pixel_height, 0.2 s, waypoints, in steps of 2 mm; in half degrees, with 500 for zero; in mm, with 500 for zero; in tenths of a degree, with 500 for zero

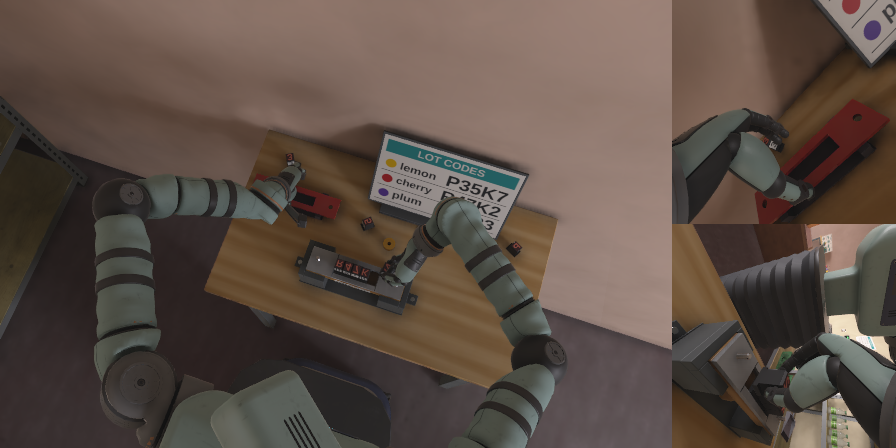R 91 1264 287, -49 85 18, -42 -5 -91, 8, tips 13 25 104, 13 53 105, 6 37 54. L -111 1343 489, 0 100 0, -32 0 -95, 62, tips 12 -2 104, 20 -77 106, 6 -77 105. Base. Camera 2256, -1 96 29, 100 1 0

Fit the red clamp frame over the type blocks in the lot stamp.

R377273492500487500492t501515495i502485495m500500501 L293189457500500500499t500500500i500499500m500501500 B500500500
